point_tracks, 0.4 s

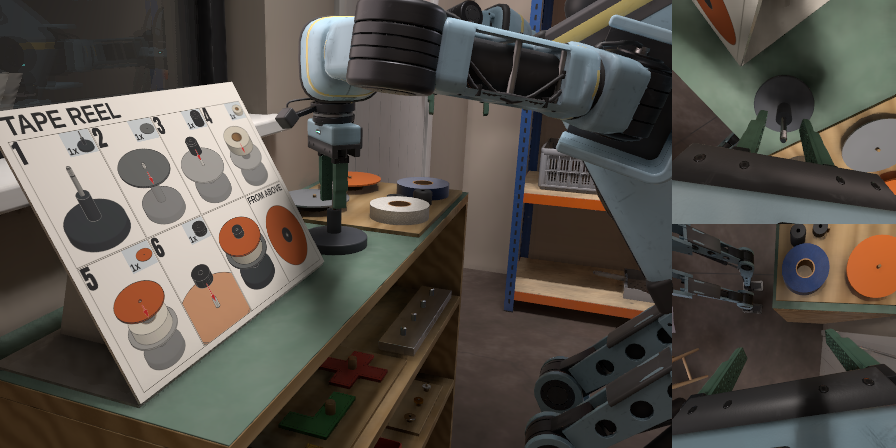R 277 -259 1447, -5 100 -6, -99 -4 12, 110. L -5 -44 1036, 0 96 28, -37 -26 89, 46. Base. Camera 339, 1 -96 -29
0: (459.6, 56.3, 1.455)
1: (486.8, 109.0, 1.440)
2: (428.5, 107.8, 1.455)
10: (332.0, 121.2, 1.002)
11: (324.7, 191.2, 1.066)
12: (339.8, 200.4, 1.007)
base: (0.000, 0.000, 0.000)

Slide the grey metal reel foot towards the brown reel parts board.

0: (459.7, 56.3, 1.455)
1: (486.9, 109.0, 1.440)
2: (428.5, 107.8, 1.455)
10: (332.6, 145.5, 1.013)
11: (325.2, 213.3, 1.077)
12: (340.0, 223.7, 1.018)
